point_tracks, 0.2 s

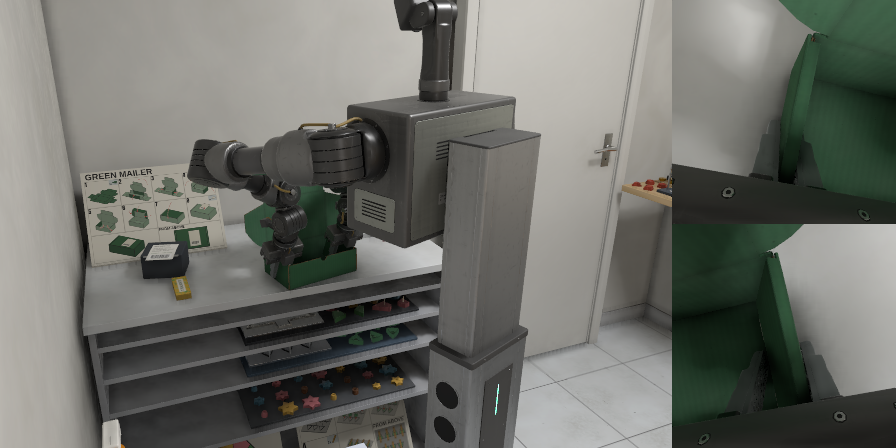R 6 97 1777, -22 73 64, 84 -19 50, 34. L -174 141 1673, -23 72 65, 84 -19 51, 10. Base. Camera 728, -1 -94 -34
0: (345.6, 225.9, 1.700)
1: (329.4, 256.0, 1.764)
2: (344.1, 252.2, 1.791)
10: (282.6, 242.5, 1.595)
11: (279.9, 270.1, 1.680)
12: (270.9, 272.5, 1.665)
base: (0.000, 0.000, 0.000)

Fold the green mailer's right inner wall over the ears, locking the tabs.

0: (345.4, 227.1, 1.703)
1: (329.1, 256.9, 1.767)
2: (343.7, 253.2, 1.794)
10: (283.7, 248.2, 1.597)
11: (280.1, 273.8, 1.686)
12: (271.3, 276.1, 1.671)
